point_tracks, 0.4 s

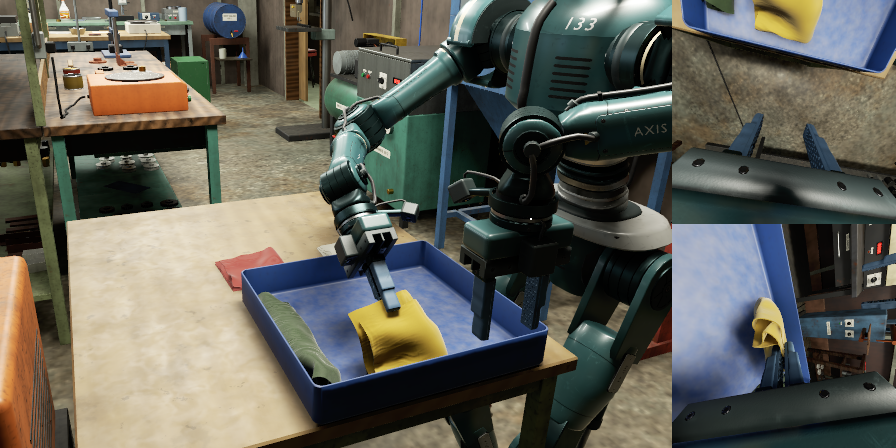R 76 114 864, 31 84 -44, 26 -52 -82, 4. L 192 110 688, -2 93 36, 93 -12 36, 57. Base. Camera 518, 2 -93 -37
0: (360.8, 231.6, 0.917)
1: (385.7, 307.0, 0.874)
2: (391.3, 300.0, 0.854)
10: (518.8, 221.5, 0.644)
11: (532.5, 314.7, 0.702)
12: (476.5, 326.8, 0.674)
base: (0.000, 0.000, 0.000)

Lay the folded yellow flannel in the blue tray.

0: (354.7, 239.2, 0.942)
1: (378.0, 313.4, 0.901)
2: (383.4, 307.0, 0.881)
